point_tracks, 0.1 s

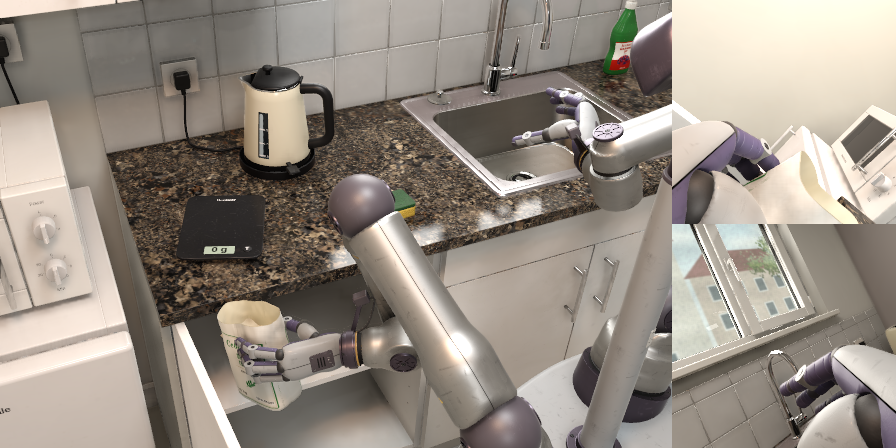R 373 -196 1360, -62 -17 77, 62 -70 34, 106, tips 16 -12 136, 28 115 137, 5 116 138, -18 116 134. L -129 193 1280, -73 -21 65, 67 -44 60, 67, tips 17 -11 137, 26 -95 138, 6 -95 138, -16 -95 134. Camera 1826, 1 -81 -59
0: (594.1, 121.3, 1.268)
1: (518.4, 139.7, 1.338)
2: (554.0, 95.4, 1.381)
3: (0.016, -0.012, 0.136)
4: (0.028, 0.115, 0.137)
5: (0.005, 0.116, 0.138)
6: (-0.018, 0.116, 0.134)
10: (309.4, 356.2, 1.202)
11: (278.7, 320.7, 1.307)
12: (242.3, 347.0, 1.254)
13: (0.017, -0.011, 0.137)
14: (0.026, -0.095, 0.138)
15: (0.006, -0.095, 0.138)
16: (-0.016, -0.095, 0.134)

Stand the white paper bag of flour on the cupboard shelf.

0: (594.3, 121.3, 1.268)
1: (518.6, 139.7, 1.338)
2: (554.2, 95.4, 1.382)
10: (310.8, 376.0, 1.235)
11: (277.8, 342.0, 1.335)
12: (248.6, 363.9, 1.291)
13: (0.024, -0.046, 0.130)
14: (0.024, -0.075, 0.136)
15: (0.005, -0.084, 0.136)
16: (-0.017, -0.090, 0.134)
